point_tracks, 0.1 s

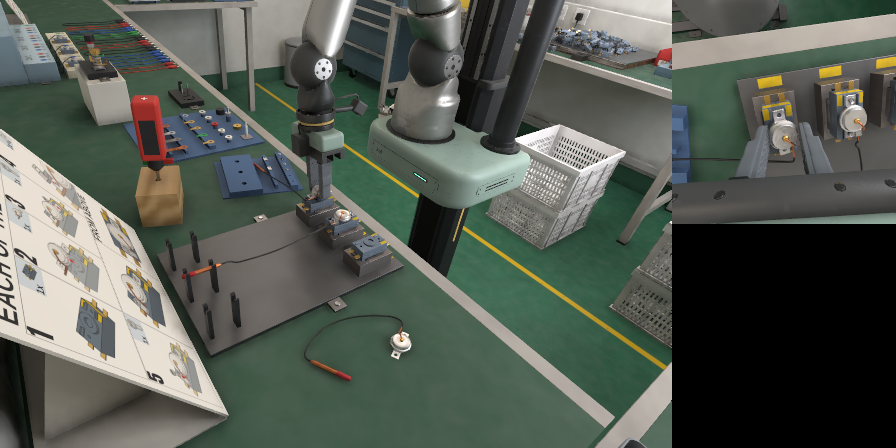R -31 -69 805, 3 86 50, 54 41 -74, 30. Base. Camera 503, 8 -80 -60
0: (315.5, 126.3, 0.745)
1: (312.3, 183.0, 0.824)
2: (325.4, 191.9, 0.787)
base: (0.000, 0.000, 0.000)

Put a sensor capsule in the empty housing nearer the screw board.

0: (314.8, 128.1, 0.748)
1: (313.0, 185.3, 0.823)
2: (323.5, 192.6, 0.793)
